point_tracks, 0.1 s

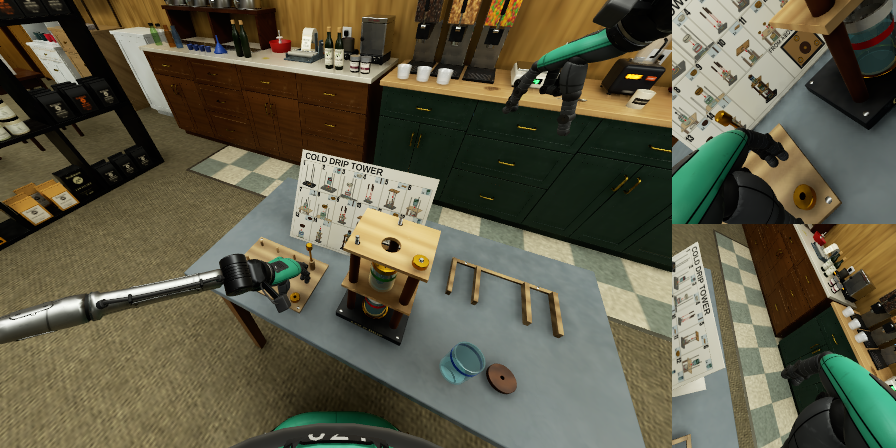R 370 -200 446, 12 67 73, -32 -67 67, 95, tips 15 -9 124, 24 102 126, 6 102 126, -10 40 66, -21 39 60. L -116 179 653, 0 70 72, -60 57 -56, 81, tips 14 3 124, 23 -93 126, 6 -93 125, -10 -41 66, -21 -39 59. Base. Head 0 43. Camera 1389, 0 -70 -72
0: (574.0, 34.0, 0.358)
1: (564.6, 127.5, 0.408)
2: (509.7, 104.1, 0.485)
3: (0.015, -0.009, 0.124)
4: (0.024, 0.102, 0.126)
5: (0.006, 0.102, 0.126)
6: (-0.010, 0.040, 0.066)
7: (-0.021, 0.039, 0.060)
10: (285.6, 263.6, 0.567)
11: (278.5, 303.4, 0.624)
12: (304.7, 276.1, 0.681)
13: (0.014, 0.003, 0.124)
14: (0.023, -0.093, 0.126)
15: (0.006, -0.093, 0.125)
16: (-0.010, -0.041, 0.066)
17: (-0.021, -0.039, 0.059)
base: (0.000, 0.000, 0.000)
head: (0.002, 0.752)

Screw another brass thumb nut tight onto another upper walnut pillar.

0: (574.1, 34.1, 0.359)
1: (564.7, 127.5, 0.408)
2: (509.8, 104.1, 0.485)
3: (0.015, -0.008, 0.124)
4: (0.024, 0.101, 0.125)
6: (-0.010, 0.041, 0.065)
10: (286.0, 265.5, 0.571)
11: (281.1, 302.6, 0.633)
12: (303.2, 279.5, 0.681)
13: (0.015, -0.003, 0.125)
14: (0.024, -0.084, 0.126)
15: (0.006, -0.081, 0.125)
head: (-0.001, 0.750)
